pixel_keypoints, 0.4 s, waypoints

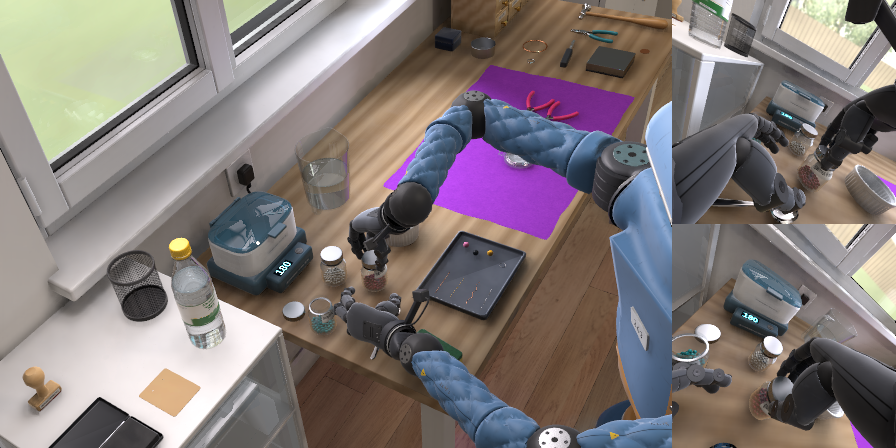R 68 65 1445, 9 74 67, -60 -49 63, 34, tips 17 21 123, 26 71 125, 6 73 125, -14 42 57. L 67 140 1403, 16 -28 95, 99 3 -16, 65, tips 17 -6 123, 27 -87 125, 6 -87 124, -13 -40 66. Camera 1847, -10 -74 -66

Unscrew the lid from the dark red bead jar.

R531500488543577491529561485t505540485i498480494m500479491r500499500 L529634532557599530516598529t500501500i500500500m500499500r500500499
